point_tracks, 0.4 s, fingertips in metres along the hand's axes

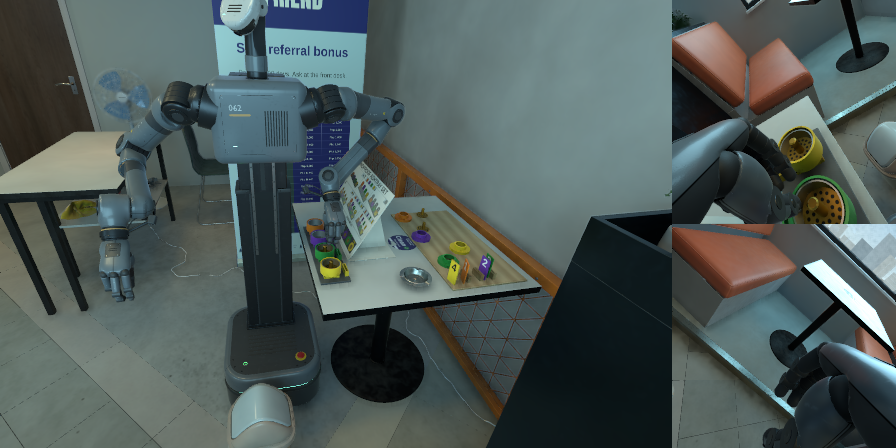R -553 175 909, -7 88 48, 30 48 -83, 34, tips 17 22 123, 26 72 125, 6 72 124, -13 40 67. L -22 54 1231, -10 89 45, -36 -45 81, 13, tips 16 -32 124, 25 -62 125, 6 -60 124, -14 -43 57. Base. Camera 1484, 5 -88 -48
0: (117.0, 251.0, 0.852)
1: (129.9, 282.4, 0.931)
2: (125.7, 295.2, 0.887)
3 thumb: (0.017, 0.022, 0.123)
4 index: (0.026, 0.072, 0.125)
5 middle: (0.006, 0.072, 0.124)
6 ring: (-0.013, 0.040, 0.067)
10: (332.2, 207.7, 1.177)
11: (327.3, 235.6, 1.244)
12: (330.4, 240.0, 1.217)
13 thumb: (0.016, -0.032, 0.124)
14 index: (0.025, -0.062, 0.125)
15 middle: (0.006, -0.060, 0.124)
16 ring: (-0.014, -0.043, 0.057)
base: (0.000, 0.000, 0.000)

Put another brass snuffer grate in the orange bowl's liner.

0: (117.1, 251.1, 0.851)
1: (130.0, 282.3, 0.931)
2: (125.7, 295.3, 0.886)
3 thumb: (0.017, 0.021, 0.123)
4 index: (0.026, 0.073, 0.125)
10: (352.6, 214.4, 1.116)
11: (345.1, 243.0, 1.186)
12: (352.6, 248.9, 1.154)
13 thumb: (0.016, -0.026, 0.123)
14 index: (0.026, -0.067, 0.125)
15 middle: (0.006, -0.066, 0.124)
16 ring: (-0.013, -0.041, 0.067)
